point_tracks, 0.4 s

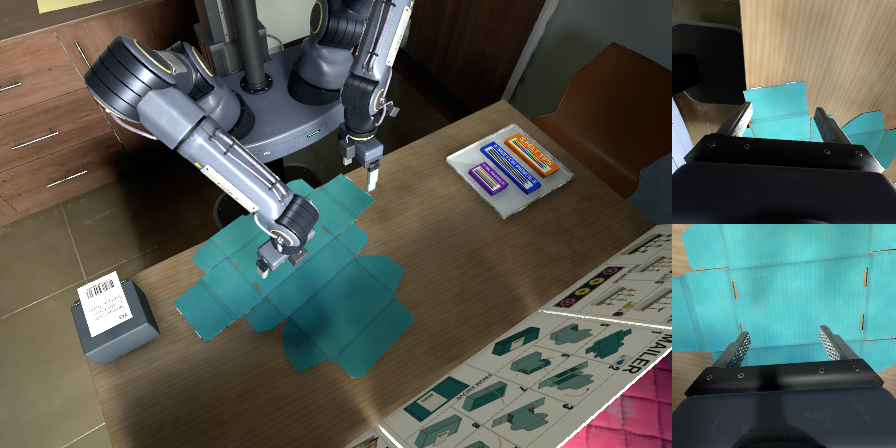R -117 72 895, -20 35 91, 71 -59 39, 100. L 55 -124 980, 1 58 81, 53 69 -50, 90. Base. Camera 847, 2 -53 -85
0: (286.7, 238.5, 0.785)
1: (260.0, 273.3, 0.872)
2: (301.7, 239.4, 0.918)
10: (359.6, 133.2, 0.882)
11: (370.9, 186.0, 0.953)
12: (345.4, 157.4, 1.008)
base: (0.000, 0.000, 0.000)

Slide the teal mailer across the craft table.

0: (287.7, 247.4, 0.814)
1: (261.9, 280.8, 0.900)
2: (302.1, 247.2, 0.947)
10: (359.6, 133.3, 0.882)
11: (371.0, 186.1, 0.953)
12: (345.4, 157.4, 1.007)
